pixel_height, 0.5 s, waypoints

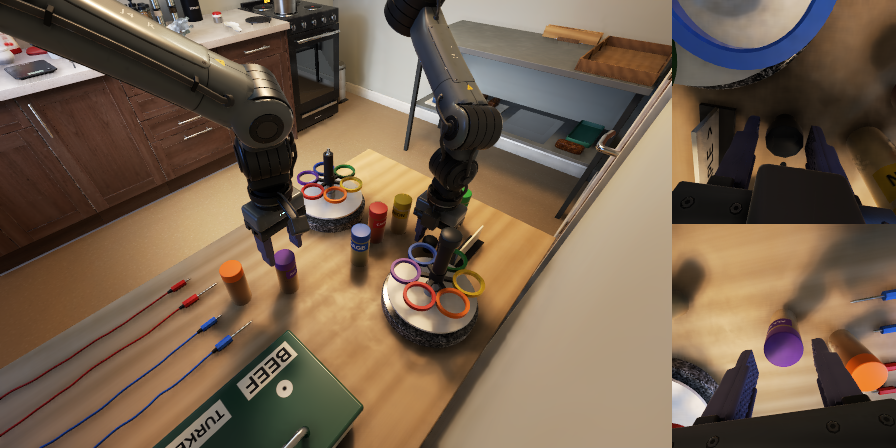R -107 451 392, 0 100 0, -70 0 -71, 54. L 217 550 497, 0 100 0, -71 0 70, 48. Base. Camera 579, -1 70 71, 100 1 0

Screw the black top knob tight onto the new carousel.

R281247128 L429241028500500500460
